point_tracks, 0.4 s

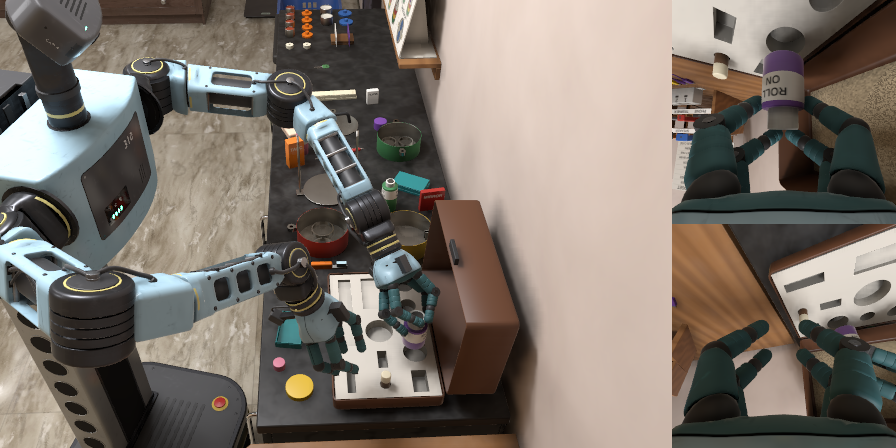R 19 225 1050, 46 74 49, 30 -65 70, 30, tips 19 -23 131, 19 23 131, -19 22 131, -19 -22 131. L 151 177 1128, 42 90 -7, 84 -36 41, 37, tips 19 25 131, 19 -28 131, -19 -9 126, -19 9 126. Base. Camera 1013, 0 -74 -68
0: (312.4, 308.1, 0.992)
1: (341.9, 368.1, 1.033)
2: (350.2, 344.6, 1.068)
3: (0.019, -0.023, 0.131)
4: (0.019, 0.023, 0.131)
5: (-0.019, 0.022, 0.131)
6: (-0.019, -0.022, 0.131)
10: (390.0, 260.4, 1.137)
11: (430.6, 314.0, 1.140)
12: (405.9, 327.3, 1.116)
13: (0.019, 0.025, 0.131)
14: (0.019, -0.028, 0.131)
15: (-0.019, -0.009, 0.126)
16: (-0.019, 0.009, 0.126)
base: (0.000, 0.000, 0.000)

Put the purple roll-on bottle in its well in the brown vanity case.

0: (299.7, 303.8, 0.981)
1: (330.6, 365.2, 1.020)
2: (340.1, 341.8, 1.054)
3: (0.019, -0.024, 0.131)
5: (-0.019, 0.023, 0.131)
6: (-0.019, -0.023, 0.131)
10: (391.7, 270.2, 1.145)
11: (429.8, 324.5, 1.145)
12: (411.6, 334.8, 1.128)
13: (0.019, 0.019, 0.130)
14: (0.020, -0.017, 0.129)
15: (-0.019, -0.016, 0.129)
16: (-0.019, 0.018, 0.130)
